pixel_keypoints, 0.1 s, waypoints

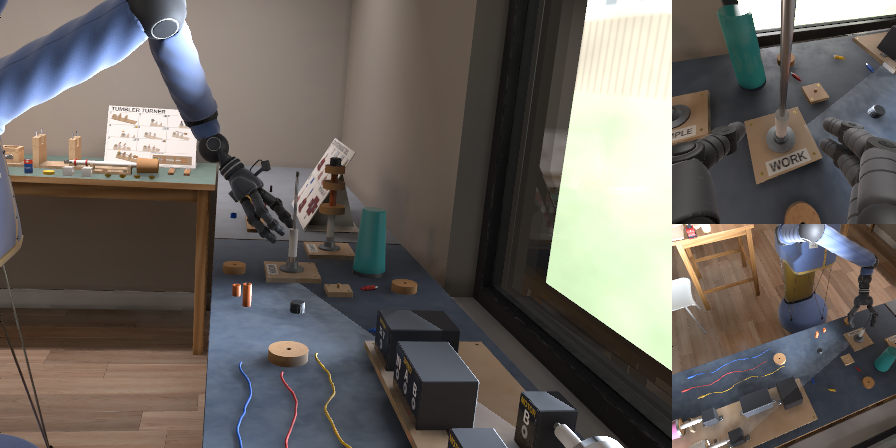R -139 7 1748, 65 76 1, -22 20 -95, 100, tips 0 -62 177, 15 61 178, -15 61 178. Base. Camera 529, 7 -97 -22

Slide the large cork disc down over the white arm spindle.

R397445470437492473421508466t500500500i500500500m500500500 B500500500
